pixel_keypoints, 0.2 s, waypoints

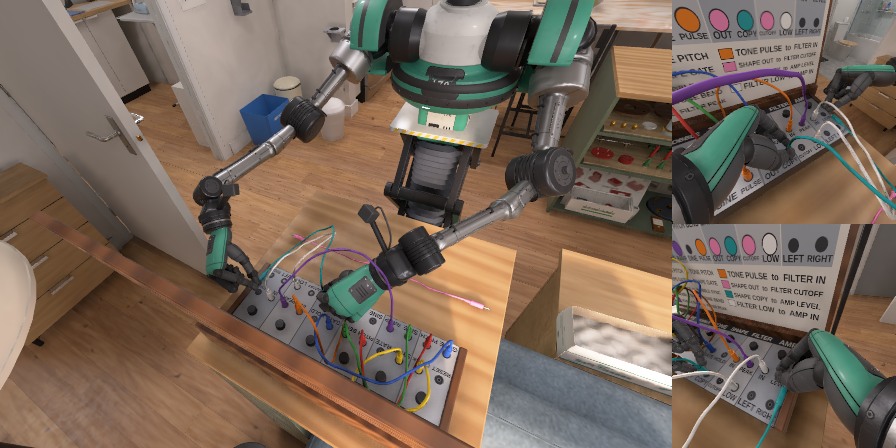R -176 129 650, 66 66 35, -38 70 -60, 0, tips 15 39 125, 17 51 125, 6 44 72, -10 41 64, -21 39 57. L -23 138 615, -43 23 87, 66 -58 48, 0, tips 17 -37 125, 16 -54 126, 6 -44 67, -10 -41 59, -21 -40 54. Base. Camera 635, -8 -67 -73

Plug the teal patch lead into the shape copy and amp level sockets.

R372536500420583500415595500t500503499i500501500m500500502r500500501l500500501 L516601514492598512486609513t498490497i501509497m500500500r500500500l500500500 B500500500
